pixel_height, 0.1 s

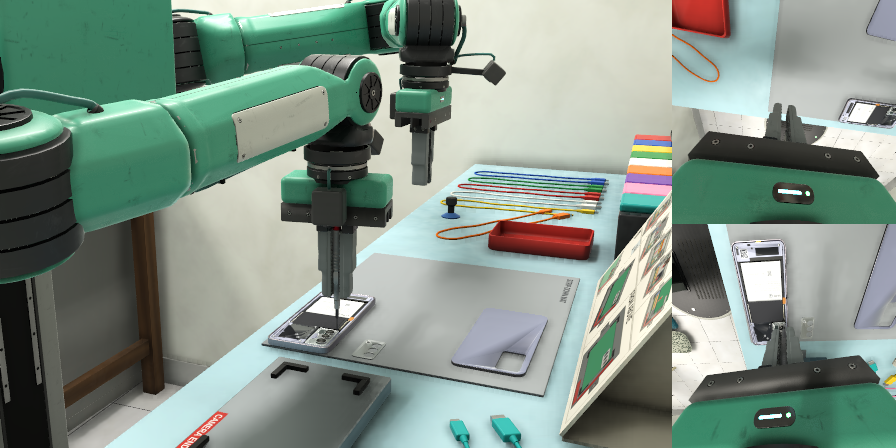R 2 275 764, 0 100 0, 97 0 -24, 8. L 120 205 1019, 0 100 0, -40 0 -92, 8. Base. Camera 337, 0 26 97, 100 0 0

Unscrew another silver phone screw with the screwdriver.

R334299045500500500492 L420174132500500500501 B500500500
